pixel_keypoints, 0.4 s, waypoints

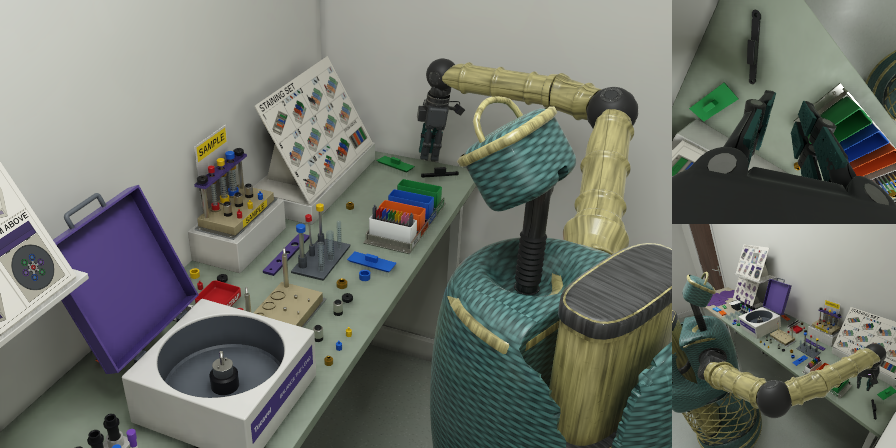R 268 -212 2279, -9 85 52, 1 53 -85, 33. Base. Camera 1922, -2 -86 -52

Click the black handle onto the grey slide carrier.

R596335531593386529597397529 B500500500
